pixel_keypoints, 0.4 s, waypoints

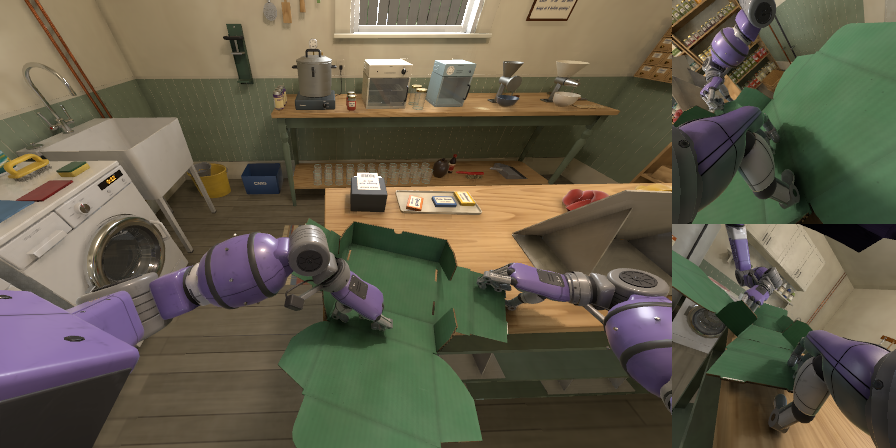R 355 166 526, -49 49 73, -78 -61 -11, 30, tips 16 16 107, 16 78 107, 6 43 75, -10 40 66. L 50 216 482, 0 74 67, -96 -18 20, 30, tips 16 -16 107, 16 -78 107, 6 -44 74, -10 -40 66. Base. Head 20 42. Camera 1379, 0 -74 -67

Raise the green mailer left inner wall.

R700578507651612507634591505t499500500i500500500m500500500r500500500 L533565541516612529538620529t500500500m500500500r500500501 B500500500 E500500
